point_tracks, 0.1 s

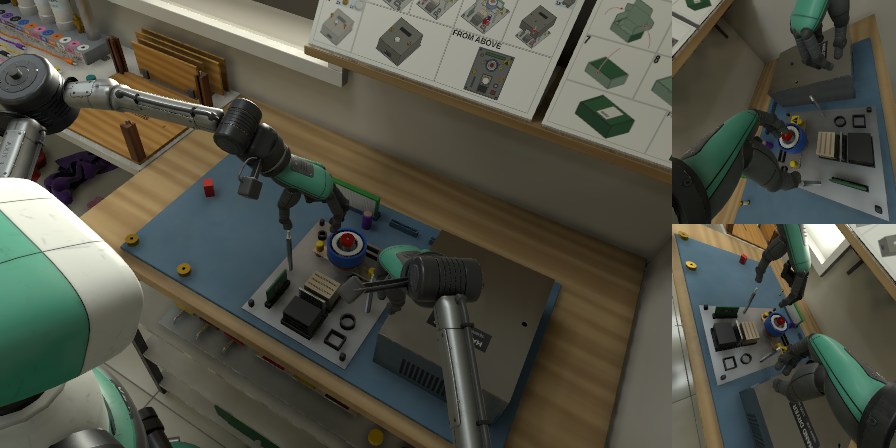R 82 115 762, -3 67 75, -17 -74 65, 11, tips 15 34 125, 24 60 126, 6 60 125, -10 40 66, -21 39 59. L -43 -1 858, -4 67 74, -100 3 -8, 63, tips 15 -8 124, 24 -86 126, 7 -86 125, -10 -40 66, -21 -39 60. Base. Camera 811, 4 -66 -75
0: (398.9, 249.3, 0.673)
1: (391.2, 307.1, 0.752)
2: (386.4, 290.1, 0.772)
3: (0.015, 0.034, 0.125)
4: (0.024, 0.060, 0.126)
5: (0.006, 0.060, 0.125)
6: (-0.010, 0.040, 0.066)
7: (-0.021, 0.039, 0.059)
10: (310.2, 170.3, 0.769)
11: (285.8, 222.9, 0.855)
12: (334.0, 221.6, 0.861)
13: (0.015, -0.008, 0.124)
14: (0.024, -0.086, 0.126)
15: (0.007, -0.086, 0.125)
16: (-0.010, -0.040, 0.066)
17: (-0.021, -0.039, 0.060)
base: (0.000, 0.000, 0.000)

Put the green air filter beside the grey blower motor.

0: (398.9, 249.0, 0.673)
1: (391.3, 306.8, 0.752)
2: (386.4, 289.7, 0.772)
3: (0.015, 0.033, 0.124)
4: (0.024, 0.061, 0.125)
5: (0.006, 0.059, 0.125)
7: (-0.021, 0.040, 0.059)
10: (311.3, 168.3, 0.775)
11: (288.1, 221.6, 0.860)
12: (334.5, 219.3, 0.868)
13: (0.015, -0.011, 0.124)
14: (0.023, -0.085, 0.126)
15: (0.007, -0.084, 0.125)
17: (-0.021, -0.039, 0.059)
